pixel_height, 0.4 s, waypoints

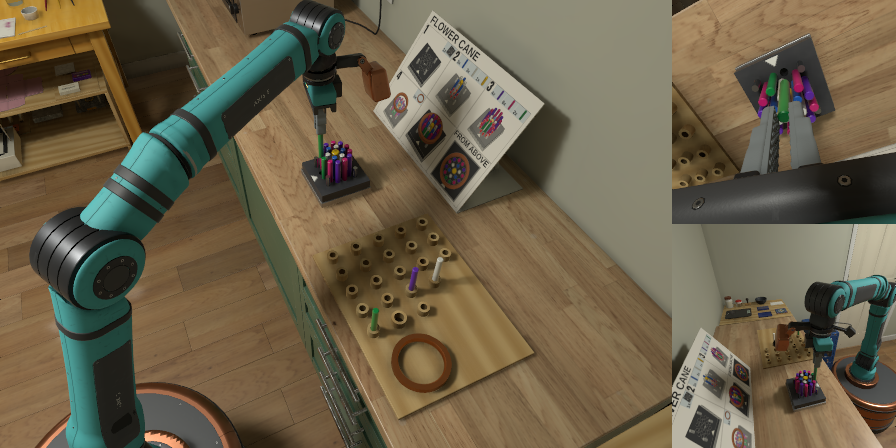R -35 679 843, 0 100 0, -24 0 97, 11. Camera 861, 0 77 64, 100 0 0

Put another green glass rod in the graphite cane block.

R320142133500500500489
